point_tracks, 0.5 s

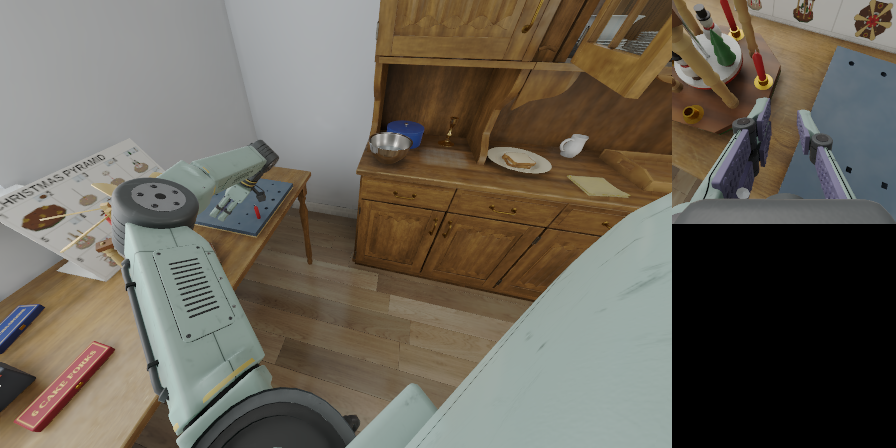R -377 -44 733, -69 60 41, -15 -67 73, 28. Base. Head -35 43. Camera 598, 0 -73 -68
0: (238.7, 185.2, 0.684)
1: (218.0, 214.3, 0.716)
2: (221.3, 205.2, 0.750)
base: (0.000, 0.000, 0.000)
head: (-0.605, 0.750)

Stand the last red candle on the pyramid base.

0: (267.5, 177.9, 0.695)
1: (248.8, 203.7, 0.750)
2: (254.9, 195.5, 0.785)
